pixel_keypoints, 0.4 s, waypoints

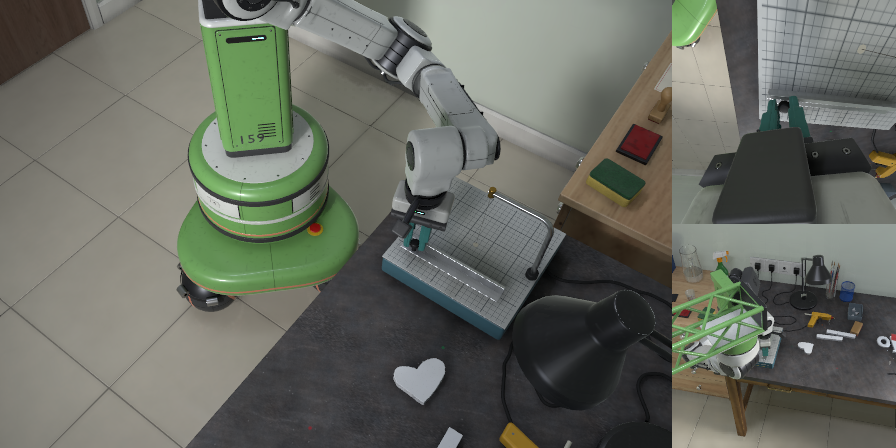R 144 27 1170, -1 61 80, 95 27 -19, 17. Camera 1029, 1 -61 -79

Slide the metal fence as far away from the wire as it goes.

R585462496572523495582527498
